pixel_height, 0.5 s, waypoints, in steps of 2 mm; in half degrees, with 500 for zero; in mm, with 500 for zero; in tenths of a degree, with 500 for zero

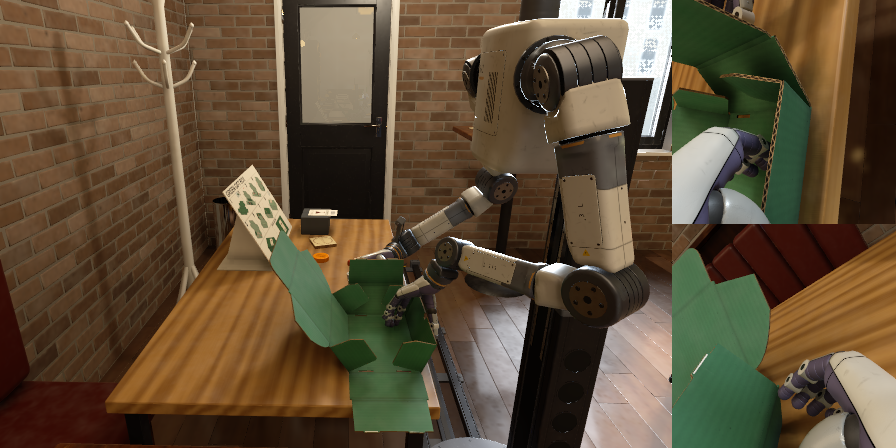R 92 546 1097, -11 26 -96, -99 4 12, 68, tips 15 5 125, 21 88 126, 4 88 125, -13 89 122, -27 87 110. L 189 589 931, -8 96 -28, 69 -15 -71, 96, tips 15 12 123, 21 -106 124, 4 -107 125, -12 -106 122, -29 -104 102. Base. Camera 1413, 0 33 95, 100 0 0

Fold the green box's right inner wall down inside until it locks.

R368280433500500500501t500500500i500500500m500500500r500500500l499504499 L414330409497501497492t501499500i503513504m500500500r500500500l500500500 B500499500
